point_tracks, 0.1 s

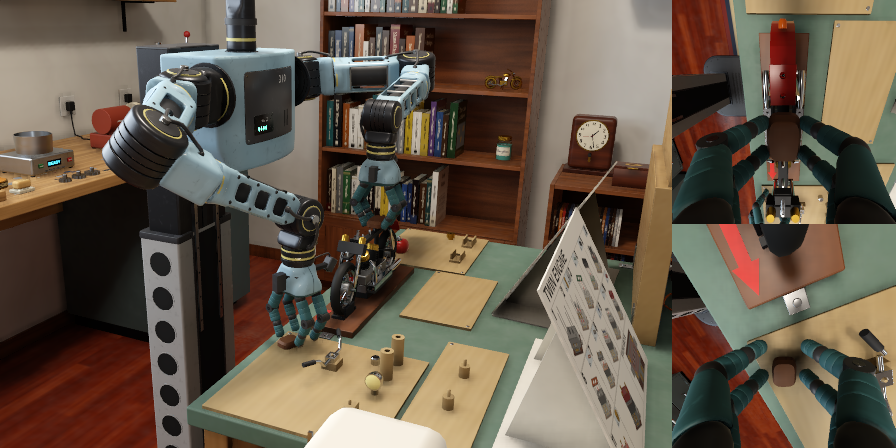R -70 195 1212, -3 96 29, 71 22 -67, 34, tips 18 -25 131, 19 25 131, -19 25 131, -19 -26 131. L 89 -10 1427, -2 95 30, 91 14 -38, 28, tips 19 22 131, 19 -22 131, -19 -22 131, -19 22 131. Base. Camera 1370, 2 -96 -29
0: (296.7, 268.4, 1.178)
1: (286.3, 325.7, 1.230)
2: (306.3, 335.4, 1.194)
3: (0.018, -0.025, 0.131)
4: (0.019, 0.025, 0.131)
5: (-0.019, 0.025, 0.131)
6: (-0.019, -0.026, 0.131)
10: (379.2, 163.4, 1.392)
11: (387.4, 220.1, 1.418)
12: (366.5, 217.0, 1.436)
13: (0.019, 0.022, 0.131)
14: (0.019, -0.022, 0.131)
15: (-0.019, -0.022, 0.131)
16: (-0.019, 0.022, 0.131)
base: (0.000, 0.000, 0.000)

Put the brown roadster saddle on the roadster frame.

0: (296.6, 271.6, 1.180)
1: (286.4, 328.7, 1.232)
2: (306.3, 338.5, 1.196)
6: (-0.019, -0.026, 0.132)
10: (378.7, 166.9, 1.395)
11: (383.5, 222.9, 1.424)
12: (369.4, 220.8, 1.436)
13: (0.019, 0.014, 0.128)
14: (0.019, -0.008, 0.126)
15: (-0.019, -0.008, 0.126)
16: (-0.019, 0.007, 0.126)
